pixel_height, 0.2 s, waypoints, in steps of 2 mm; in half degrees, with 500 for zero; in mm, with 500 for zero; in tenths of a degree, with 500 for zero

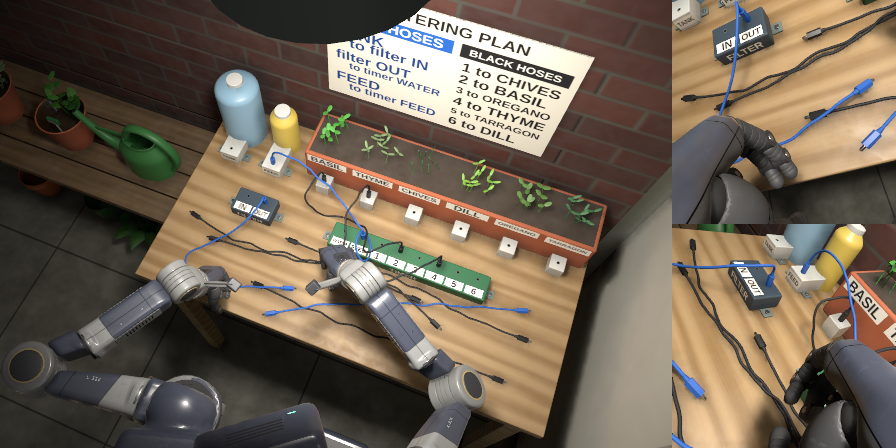R -45 1398 516, -20 98 -7, -29 1 96, 11, tips 17 29 106, 18 65 107, 6 43 74, -10 40 66, -21 39 59. L -293 1385 447, 6 94 -35, -10 -34 -93, 28, tips 15 -25 124, 24 -69 125, 7 -68 125, -10 -40 66, -21 -39 59. Base. Camera 2372, -1 91 42, 100 2 0

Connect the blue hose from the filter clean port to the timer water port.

R314273488501507500499t500500500i500500500m500500500r500500500l500500500 L224291503505495484498t500499500i500501500m500500500r500499499l500500500 B500501500
